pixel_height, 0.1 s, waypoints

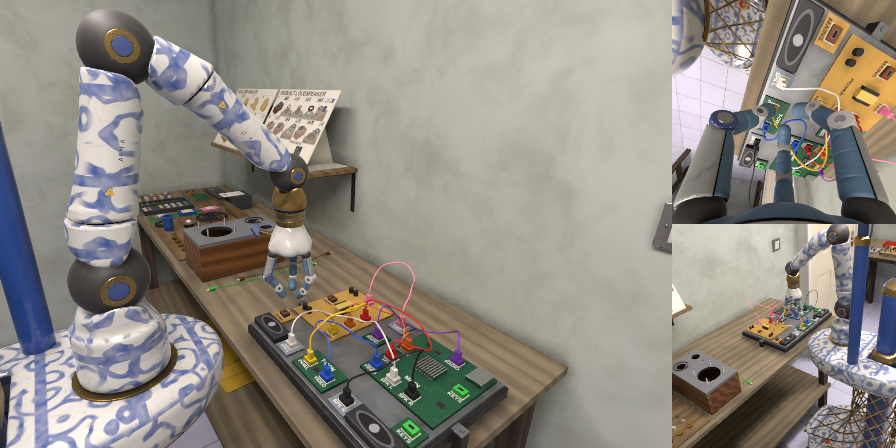R -85 398 718, 0 100 0, 87 0 50, 23, tips 0 -19 146, 17 9 146, -17 10 147. Base. Camera 588, 1 33 95, 100 -2 0

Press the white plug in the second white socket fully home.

R290295173500486500499t500500500i500500500m500500500 B500500500
